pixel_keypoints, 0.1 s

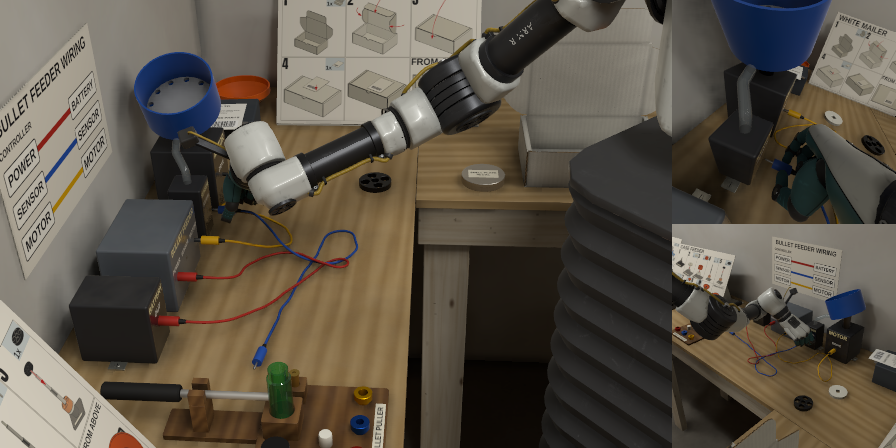R -179 -15 1483, -30 78 54, 13 -53 84, 3, tips 18 33 107, 19 57 108, 7 45 62, -10 43 56, -22 42 51. Base. Camera 809, -4 -85 -53

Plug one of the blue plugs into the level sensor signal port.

R406398501387490502390481499t500504498i501495498m500500500r500500500l501500500
